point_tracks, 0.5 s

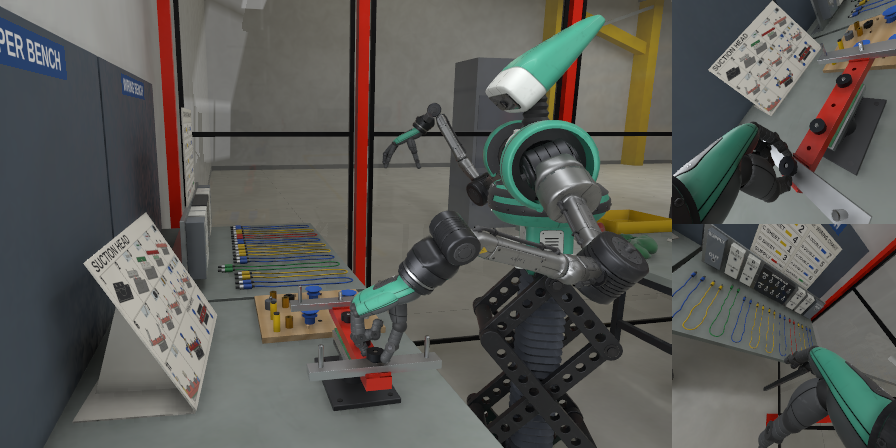R 239 -212 1810, -1 98 21, -98 -4 17, 96, tips 15 -12 123, 21 106 124, 4 106 125, -13 107 122, -28 104 102. L 62 197 775, -3 98 21, 95 9 -29, 9, tips 8 -31 124, 22 -65 126, 7 -44 70, -10 -42 61, -22 -40 56. Base. Camera 463, 1 -98 -20
0: (402.3, 130.4, 1.785)
1: (417.4, 164.6, 1.800)
2: (385.1, 163.9, 1.820)
3: (0.015, -0.012, 0.123)
4: (0.021, 0.106, 0.124)
5: (0.004, 0.106, 0.125)
6: (-0.013, 0.107, 0.122)
7: (-0.028, 0.104, 0.102)
10: (378.7, 276.1, 0.750)
11: (384.2, 351.9, 0.771)
12: (365.7, 348.8, 0.779)
13: (0.008, -0.031, 0.124)
14: (0.022, -0.065, 0.126)
15: (0.007, -0.044, 0.070)
16: (-0.010, -0.042, 0.061)
17: (-0.022, -0.040, 0.056)
base: (0.000, 0.000, 0.000)

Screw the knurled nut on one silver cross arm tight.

0: (402.4, 130.4, 1.785)
1: (417.5, 164.6, 1.800)
2: (385.1, 163.8, 1.820)
10: (378.9, 276.3, 0.750)
11: (382.6, 351.8, 0.771)
12: (367.9, 349.4, 0.778)
13: (-0.002, -0.034, 0.124)
14: (0.031, -0.061, 0.126)
16: (-0.010, -0.042, 0.062)
17: (-0.021, -0.040, 0.055)
